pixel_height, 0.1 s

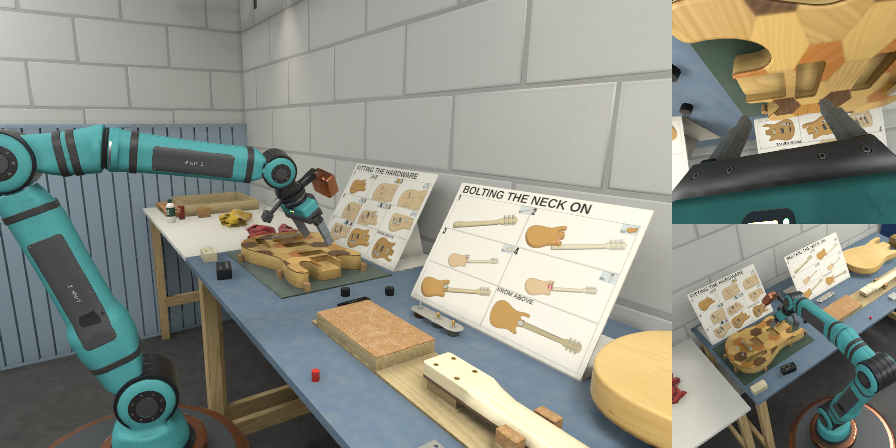R -53 295 1164, 41 85 34, -63 -1 78, 96. Camera 405, 0 22 98, 100 0 0

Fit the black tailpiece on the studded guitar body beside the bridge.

R324241106494542509500
